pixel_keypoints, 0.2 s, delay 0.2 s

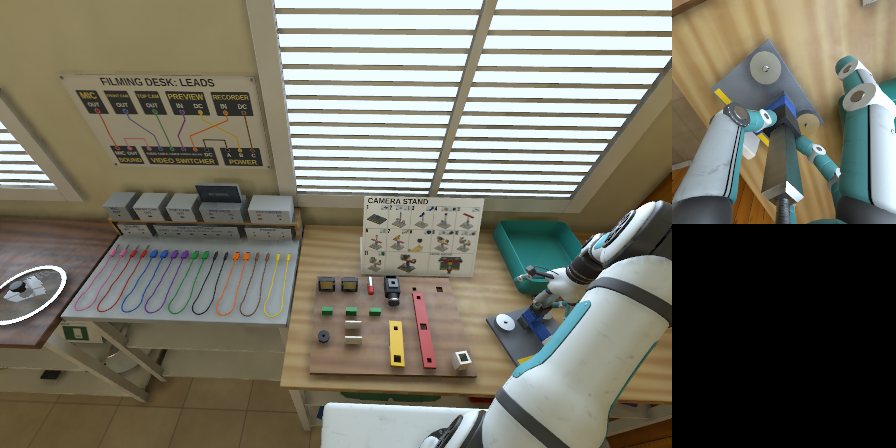R 625 236 879, -3 68 73, 96 -17 20, 32, tips 0 -28 146, 89 -29 145, 10 20 145, -9 20 145, -89 -29 145. Base. Camera 1720, 0 -70 -71

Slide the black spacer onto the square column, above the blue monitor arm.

R737576477702613477721606481t500495500i515495492m509505501r490507500l487496493 B500500500
